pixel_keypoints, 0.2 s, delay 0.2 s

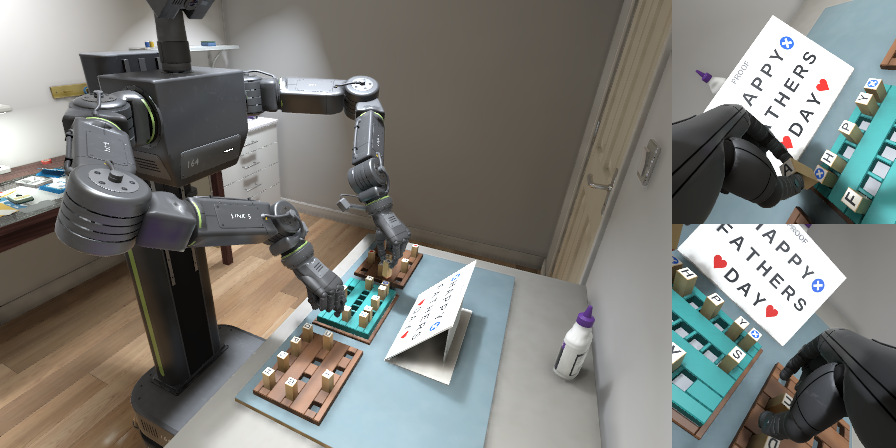R -20 169 776, -1 89 45, 90 20 -39, 22, tips 12 15 104, 12 64 105, 6 36 62, -8 34 56, -18 32 50. L 120 87 886, -2 88 47, -65 -37 67, 4, tips 13 -27 104, 13 -50 105, 6 -38 52, -8 -36 47, -19 -35 43. Base. Camera 588, 1 -89 -45

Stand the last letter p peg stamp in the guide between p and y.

R456580440449654443468664442t500501500i500499500m500500500r500500500l500500499 L547501454539572450546575460t501490496i502510496m500500500r500500500l500500500 B500500500
